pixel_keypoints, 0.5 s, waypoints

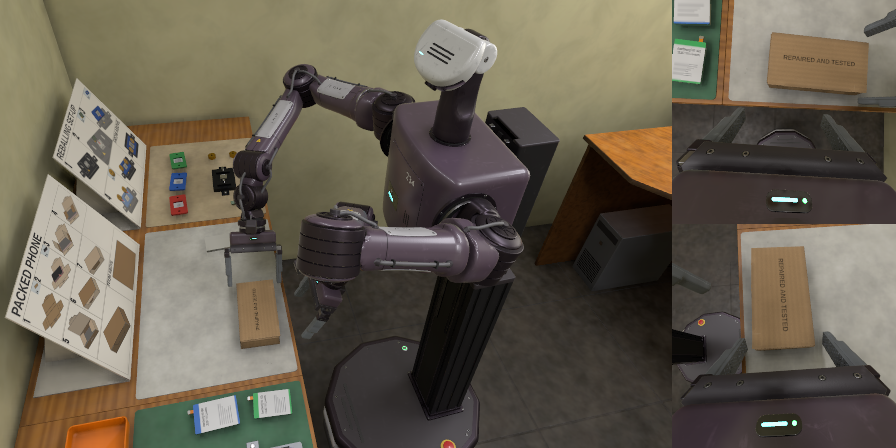R -204 139 1266, 3 99 11, -97 5 -22, 110. L -74 204 1166, -50 69 52, -19 -67 72, 110. Base. Camera 1006, 5 -74 -67

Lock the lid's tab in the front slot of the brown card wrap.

R416465483446530499394538504 L493580500463598500471665500 B500500500
